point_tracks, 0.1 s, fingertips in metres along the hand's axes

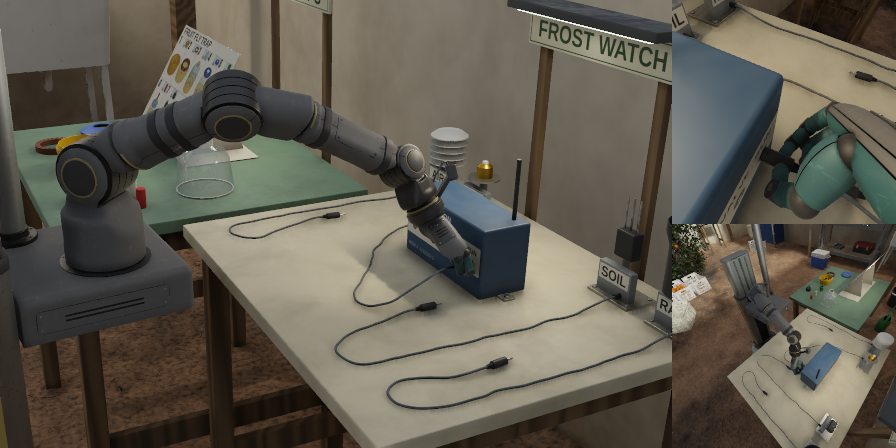R 219 77 1590, 31 61 73, 39 62 -68, 1, tips 13 29 90, 15 48 92, 5 38 53. Camera 728, 1 -92 -38
0: (445.9, 225.6, 1.503)
1: (458.7, 263.5, 1.597)
2: (464.5, 271.5, 1.583)
3 thumb: (0.013, 0.029, 0.090)
4 index: (0.015, 0.048, 0.092)
5 middle: (0.005, 0.038, 0.053)

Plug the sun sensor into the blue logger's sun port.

0: (448.0, 224.4, 1.507)
1: (460.6, 262.3, 1.602)
2: (466.2, 269.8, 1.588)
3 thumb: (0.018, 0.049, 0.077)
4 index: (0.021, 0.028, 0.076)
5 middle: (0.005, 0.037, 0.053)
